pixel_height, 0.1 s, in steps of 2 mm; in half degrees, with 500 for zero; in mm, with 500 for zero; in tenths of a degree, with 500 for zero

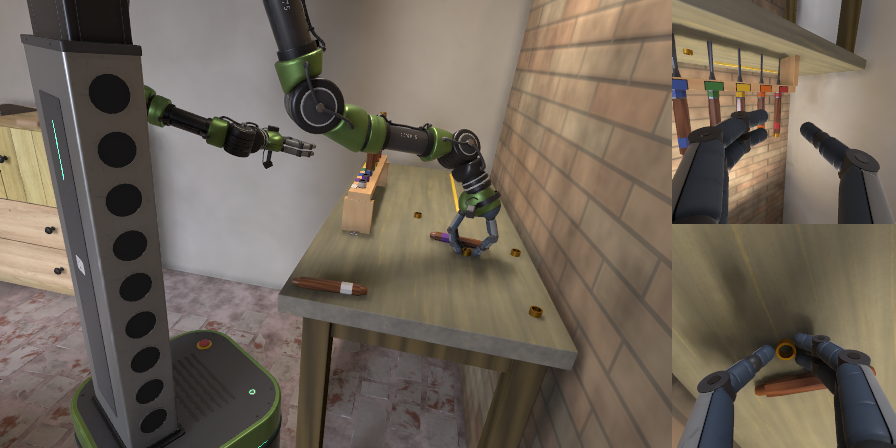R 349 403 854, 0 100 -1, -89 0 46, 22, tips 0 -20 146, 12 20 147, -12 20 147. L -67 280 1236, 90 19 39, -39 -4 92, 35, tips 0 27 146, 12 -26 146, -12 -25 147. Base. Camera 1181, 3 39 92, 100 -8 0

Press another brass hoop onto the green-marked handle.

R467248388500500500487t500512495i500490497m500491497 L306146450500500500501t500500500i500500500m500500500 B500500500
